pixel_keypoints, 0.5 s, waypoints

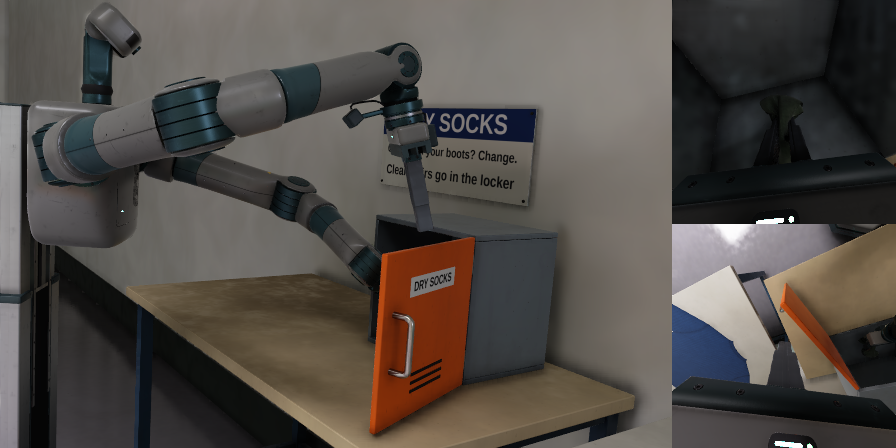R 147 -1 1154, 21 97 15, -7 -14 99, 0. L 245 251 1636, 66 61 43, 45 14 -88, 15. Base. Camera 1308, 6 -99 -13

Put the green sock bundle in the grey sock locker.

R580461508595567506593563506 L582632511622681500604667521 B500500500
